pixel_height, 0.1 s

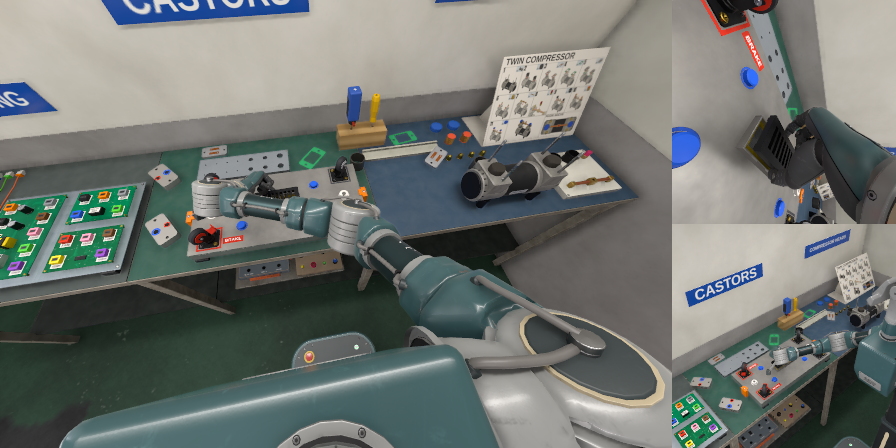R -199 573 415, 56 82 12, -18 -1 98, 36, tips 14 11 124, 15 80 125, 6 45 63, -10 43 56, -22 41 51. Base. Head -10 60. Camera 657, 0 87 49, 100 0 0

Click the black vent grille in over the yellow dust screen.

R272198074501501501484t500512499i501488499m500500500r500500500l501499501 B500500500 E501500
